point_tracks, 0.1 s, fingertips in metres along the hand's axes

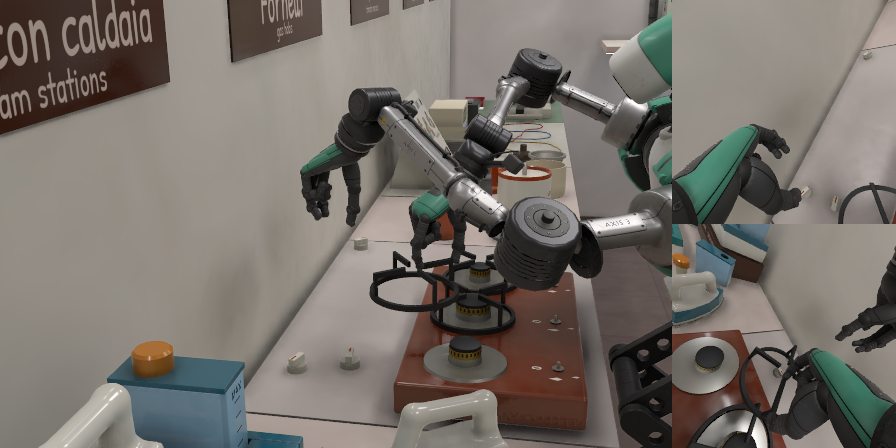R 169 59 1347, 3 96 29, -92 14 -37, 34, tips 15 13 124, 15 80 125, 6 45 63, -10 43 56, -22 42 51. L -1 -17 1345, 3 95 30, 73 19 -66, 51, tips 15 -14 125, 24 -80 126, 6 -80 126, -10 -40 66, -21 -39 60. Base. Camera 644, -3 -96 -29
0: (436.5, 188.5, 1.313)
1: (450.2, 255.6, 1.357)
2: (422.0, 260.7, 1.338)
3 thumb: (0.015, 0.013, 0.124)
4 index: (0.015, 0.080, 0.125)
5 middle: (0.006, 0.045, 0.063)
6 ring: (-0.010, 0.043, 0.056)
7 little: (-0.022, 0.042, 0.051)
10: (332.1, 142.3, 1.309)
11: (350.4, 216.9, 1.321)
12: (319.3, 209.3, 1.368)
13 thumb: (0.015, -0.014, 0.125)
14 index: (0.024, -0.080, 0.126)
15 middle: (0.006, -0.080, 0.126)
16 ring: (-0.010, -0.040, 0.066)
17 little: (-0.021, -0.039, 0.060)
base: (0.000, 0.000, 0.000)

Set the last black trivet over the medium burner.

0: (457.6, 191.4, 1.268)
1: (466.8, 261.3, 1.311)
2: (446.9, 265.7, 1.294)
3 thumb: (0.016, 0.037, 0.120)
4 index: (0.017, 0.055, 0.120)
10: (332.3, 142.0, 1.309)
11: (350.6, 216.7, 1.321)
12: (319.3, 209.0, 1.369)
13 thumb: (0.015, -0.013, 0.125)
